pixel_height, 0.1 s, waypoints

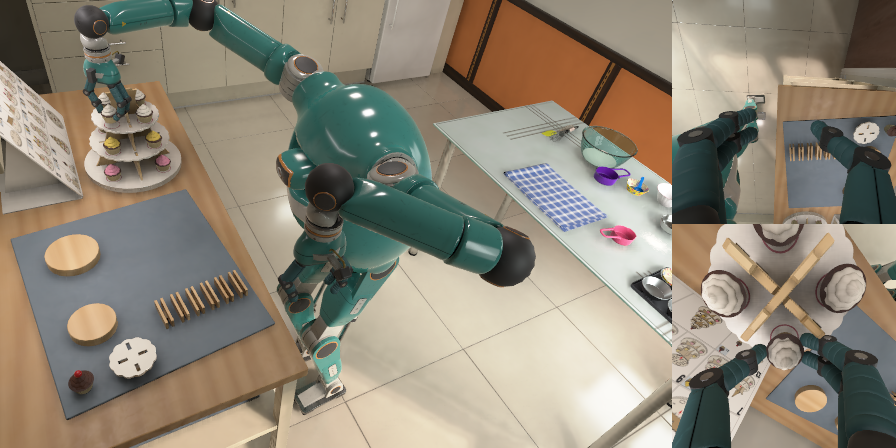R -498 762 1148, 0 100 0, 96 0 -29, 36, tips 0 -27 145, 12 26 146, -12 26 147. L 53 697 561, 0 100 -1, -88 0 -47, 60, tips 0 39 145, 12 -38 147, -12 -38 146. Base. Camera 981, 9 69 72, 99 -13 0

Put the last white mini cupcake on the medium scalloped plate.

R109113209500500500486t500502499i500499499m500497500 L312287285t500501500i500501500m500500500 B500500500
